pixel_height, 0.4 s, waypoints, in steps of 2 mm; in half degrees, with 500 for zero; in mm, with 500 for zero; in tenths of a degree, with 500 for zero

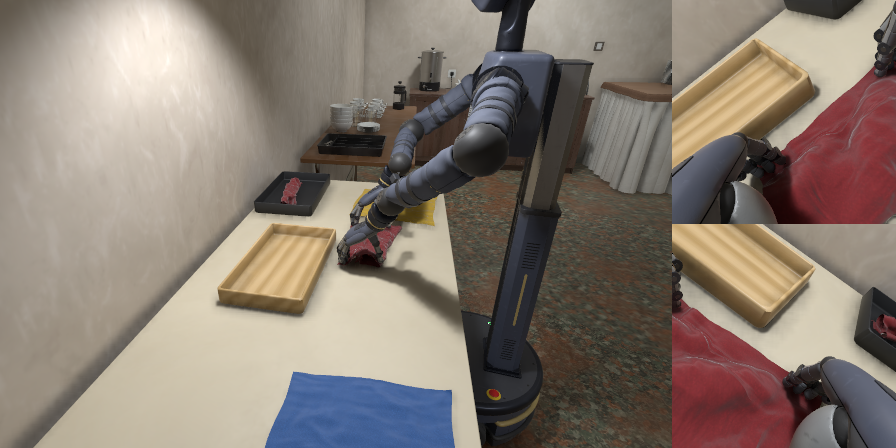R 116 586 1181, 10 98 -15, -99 11 10, 95, tips 15 -8 124, 21 101 126, 4 102 126, -12 102 121, -27 99 105. L 75 587 979, 16 98 8, 93 -12 -36, 88, tips 14 5 125, 21 -98 125, 3 -98 125, -13 -99 122, -28 -99 105. Base. Camera 1409, 0 44 90, 100 1 0

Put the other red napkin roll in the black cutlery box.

R372223414501502502488t500507501i500495500m500495500r500492500l500496502 L364254413501501502477t501484502i500508501m500505500r500506500l500505502 B500500500
